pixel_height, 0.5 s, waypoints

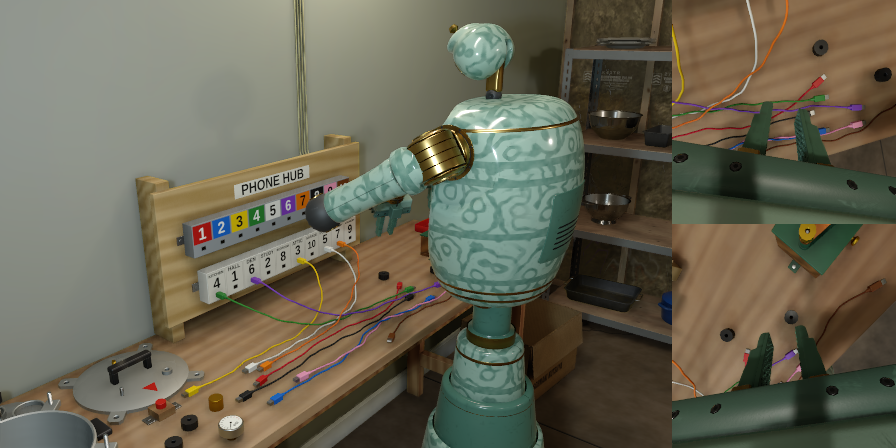R 311 576 1915, -5 97 25, 98 0 18, 26. L 130 589 1699, -14 93 34, 93 1 37, 26. Base. Camera 818, -1 32 95, 100 2 0

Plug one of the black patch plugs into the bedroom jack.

R435203241 L400259134510571500500 B500500500
